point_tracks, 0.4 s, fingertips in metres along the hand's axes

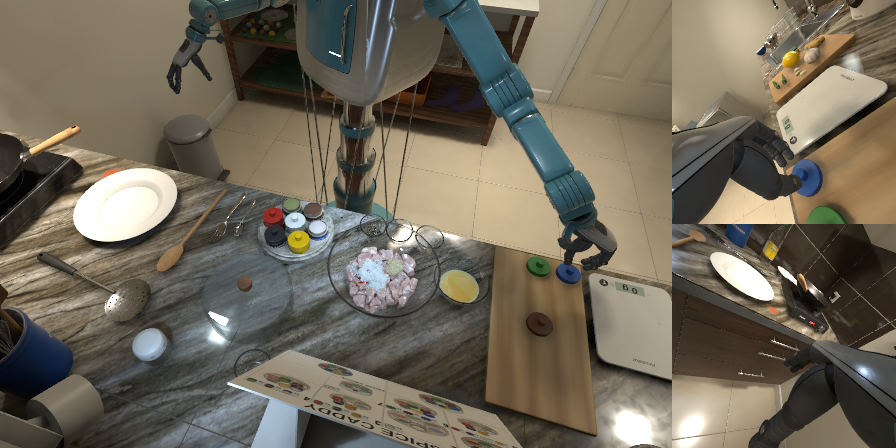R -478 -470 1277, 1 63 78, -79 48 -38, 96, tips 15 -12 123, 21 106 124, 4 106 125. L 549 86 865, 1 63 78, -99 -12 11, 22, tips 15 -28 125, 24 -65 125, 7 -65 126. Base. Camera 796, -1 -63 -78
0: (180.5, 47.2, 1.183)
1: (207.9, 76.8, 1.299)
2: (175.6, 88.6, 1.254)
3 thumb: (0.015, -0.012, 0.123)
4 index: (0.021, 0.106, 0.124)
5 middle: (0.004, 0.106, 0.125)
10: (606.3, 228.5, 0.772)
11: (567.6, 259.8, 0.868)
12: (587.3, 262.3, 0.863)
13 thumb: (0.015, -0.028, 0.125)
14 index: (0.024, -0.065, 0.125)
15 middle: (0.007, -0.065, 0.126)
base: (0.000, 0.000, 0.000)

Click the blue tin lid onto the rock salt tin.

0: (180.6, 47.2, 1.183)
1: (208.0, 76.8, 1.299)
2: (175.7, 88.7, 1.254)
10: (599.2, 236.8, 0.792)
11: (562.2, 266.7, 0.887)
12: (581.3, 269.1, 0.883)
